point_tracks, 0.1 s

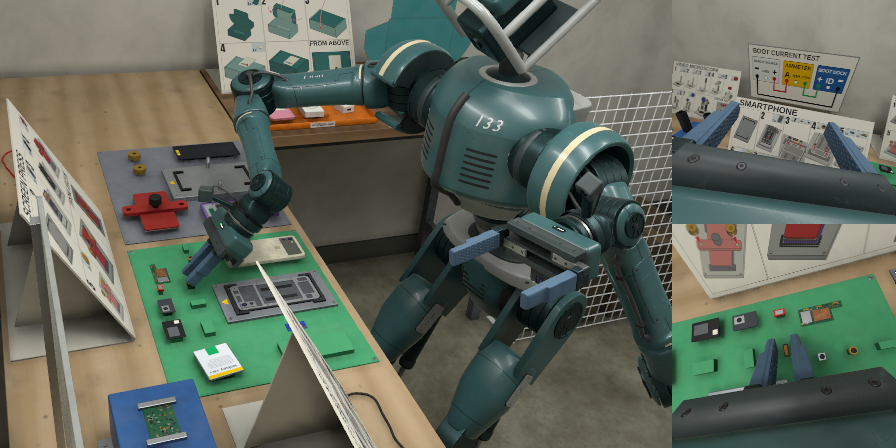R -259 90 1415, -69 71 14, -37 -51 78, 18. L 184 60 919, -84 30 -46, -54 -36 76, 110. Base. Camera 862, 10 -85 -51
0: (235.8, 226.0, 1.399)
1: (193.2, 279.2, 1.401)
2: (188.5, 267.5, 1.430)
10: (564.5, 241.9, 0.974)
11: (455.6, 252.6, 0.968)
12: (533.2, 298.5, 0.870)
base: (0.000, 0.000, 0.000)

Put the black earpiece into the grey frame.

0: (235.7, 228.4, 1.402)
1: (193.2, 281.5, 1.403)
2: (188.5, 269.7, 1.433)
10: (564.5, 242.0, 0.974)
11: (455.6, 252.6, 0.968)
12: (533.2, 298.6, 0.870)
